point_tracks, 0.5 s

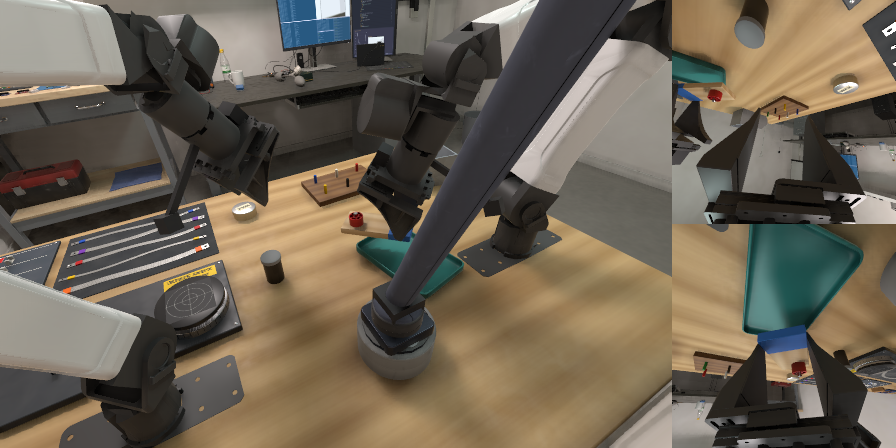R 116 1 519, -28 65 70, -37 60 -71, 54. L -141 -47 499, 38 31 87, -82 -33 47, 59. Camera 385, -6 -81 -59
0: (440.1, 168.4, 0.434)
1: (407.8, 211.0, 0.545)
2: (398.5, 237.6, 0.493)
10: (189.6, 157.5, 0.395)
11: (232.3, 187.4, 0.518)
12: (265.2, 201.2, 0.480)

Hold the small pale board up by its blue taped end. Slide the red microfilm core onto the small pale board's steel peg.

0: (471.4, 202.0, 0.397)
1: (441.6, 236.7, 0.511)
2: (416.4, 258.2, 0.477)
10: (189.5, 157.5, 0.395)
11: (232.2, 187.4, 0.518)
12: (265.1, 201.3, 0.481)
